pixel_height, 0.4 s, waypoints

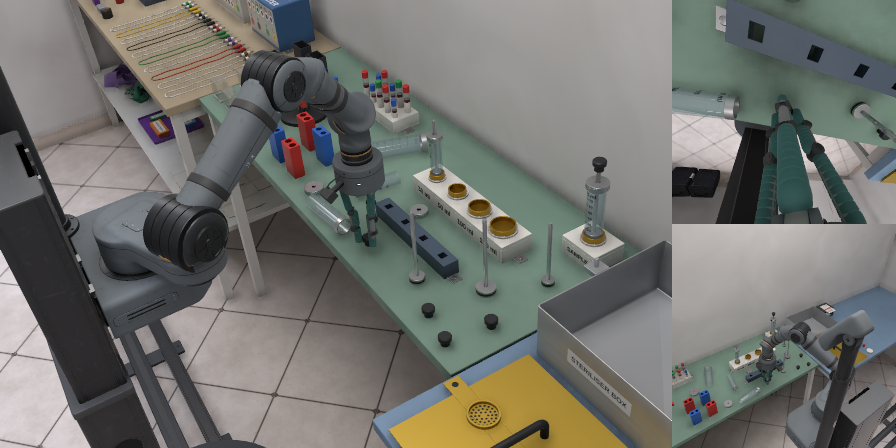R -70 1034 1302, 0 100 -1, 100 0 -4, 24. Base. Camera 1069, -8 60 79, 99 13 0

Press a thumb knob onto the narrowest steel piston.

R366232044500500500476 B500500500
